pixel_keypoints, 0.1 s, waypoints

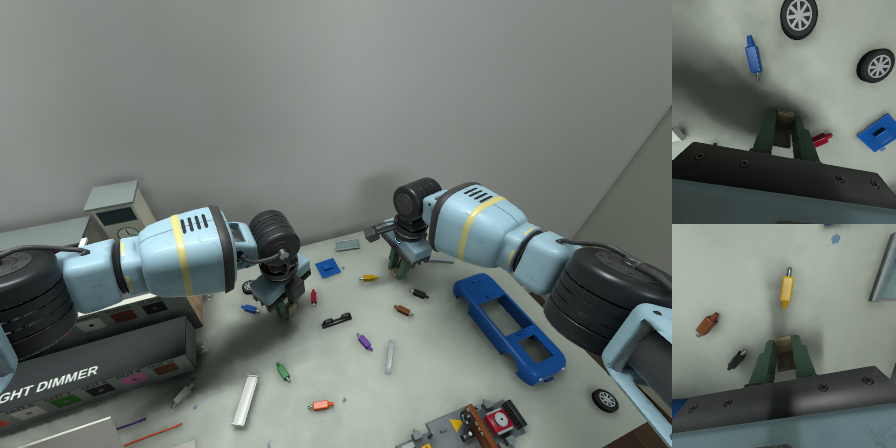R 145 108 708, -6 75 66, -47 -60 64, 22. L -103 176 634, -1 74 67, 62 -53 58, 22. Base. Head 0 42. Camera 573, 0 -74 -67

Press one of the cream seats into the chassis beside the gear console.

R572499472563562485559553467 L453558437463612432454621456 B500499500 E498500
